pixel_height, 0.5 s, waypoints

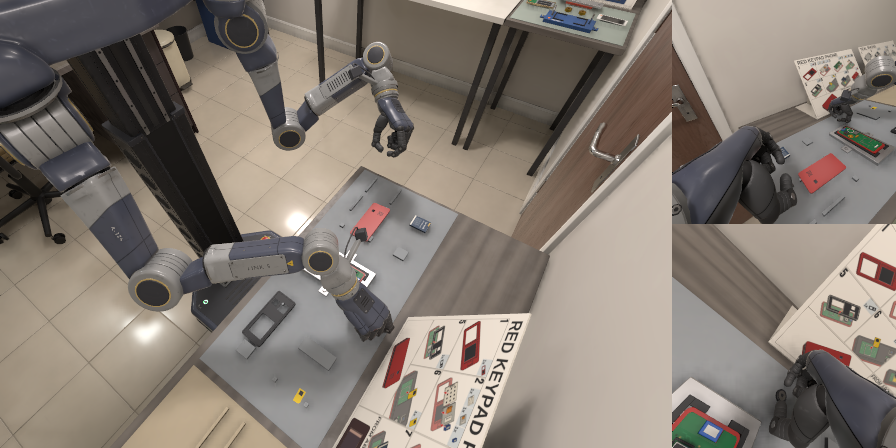R 57 735 241, -4 100 -6, 82 0 -57, 12, tips 18 28 106, 18 65 107, 7 44 74, -9 40 66, -21 39 59. L 113 599 625, -24 85 -47, -67 21 72, 6, tips 18 -32 106, 18 -62 108, 6 -43 74, -10 -40 66, -21 -39 59. Base. Camera 736, -1 82 57, 100 2 0

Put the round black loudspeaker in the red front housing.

R366323000500500500493t500505500i500496500m500500499r500500500l500500500 L383155137500500500501t500499499i500501500m500500500l500500500 B500500500
